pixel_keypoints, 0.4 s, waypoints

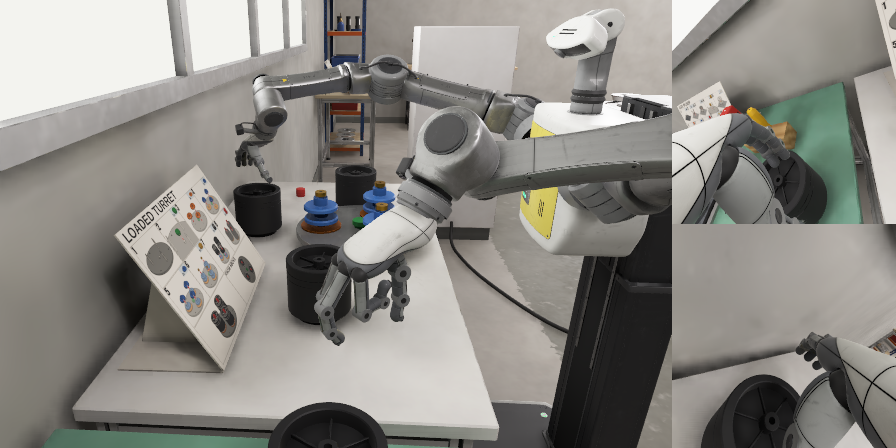R -237 -135 1383, 0 93 38, -52 -32 79, 104, tips 6 -39 115, 25 142 112, 7 142 113, -11 137 112. L 37 117 595, 0 93 38, 88 -18 45, 71, tips 12 -8 134, 26 -94 135, 7 -94 136, -11 -44 71. Base. Camera 568, 0 -93 -38

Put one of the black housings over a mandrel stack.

R414371503424442505411426503t501507506i500492508m500492508r500495507 L531506500559624502494656498t500500500i500500500m500500500r500500499
